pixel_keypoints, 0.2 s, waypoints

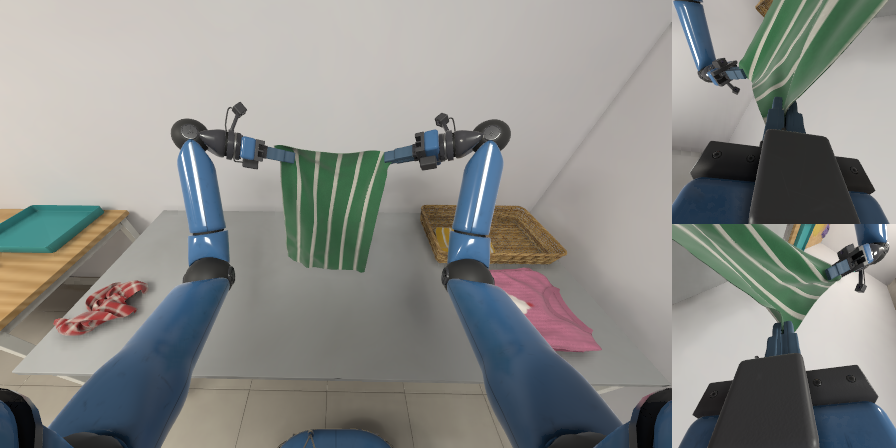R 144 -178 602, -88 6 47, -47 -20 -86, 2. L -126 -180 604, 88 7 46, -43 -29 86, 6. Base. Head 0 42. Camera 1600, 0 -74 -67

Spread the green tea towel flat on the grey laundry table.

R601386499553402493551398505 L405384500452399494454400506 B500500500 E500501
